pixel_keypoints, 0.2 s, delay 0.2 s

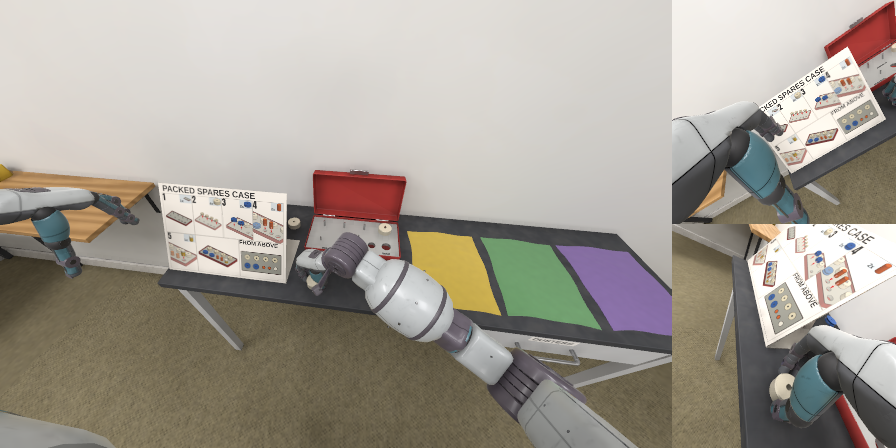R -74 185 745, 0 71 71, -73 -48 49, 41, tips 21 28 153, 31 88 155, 6 89 154. L -499 37 493, 0 71 71, -14 70 -70, 119, tips 21 13 152, 30 -130 154, 6 -130 154. Base. Head 8 45. Camera 1489, 0 -71 -71

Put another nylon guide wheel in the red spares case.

R477532466485574474475562466t502522495i499486497m500492498
